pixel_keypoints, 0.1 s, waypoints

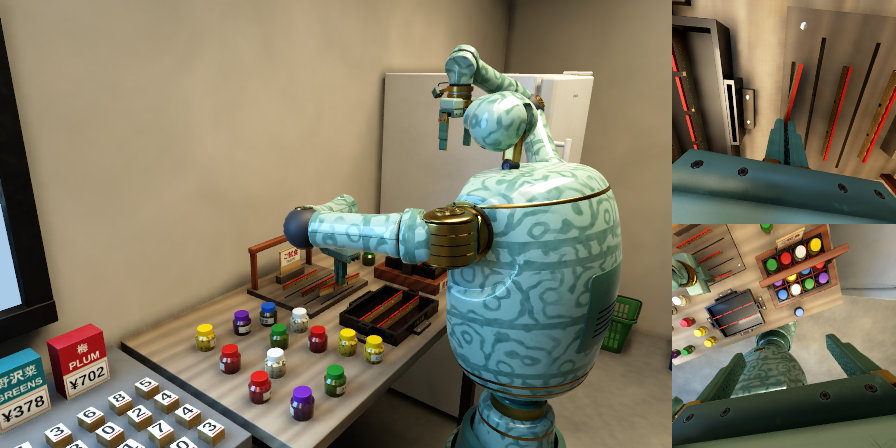R 328 -221 1316, -1 95 31, 71 -21 67, 110. L 13 161 1382, -1 95 31, -70 -23 68, 3. Base. Camera 642, 1 -95 -31

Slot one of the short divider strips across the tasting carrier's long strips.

R621311500 L514522492512579490514582493 B500500500
